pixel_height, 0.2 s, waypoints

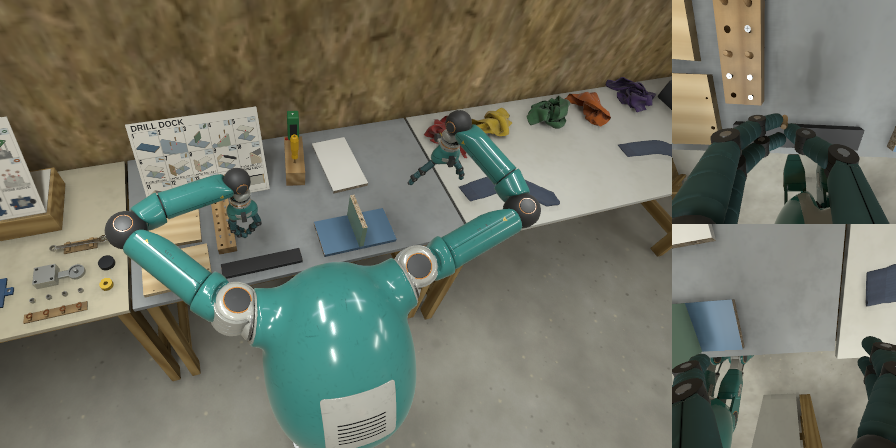R 395 1030 940, -2 100 -1, 96 2 27, 126, tips 0 -88 138, 12 87 138, -12 87 139. L -208 1125 771, 0 100 -1, 96 0 28, 0, tips 0 9 145, 12 -9 147, -12 -5 146. Base. Camera 1235, 5 81 58, 100 -7 0

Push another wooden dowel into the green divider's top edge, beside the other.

R435178205t500500499i500500500m500500500 L260227122500500500500t500497499i500504499m500500500 B500500500
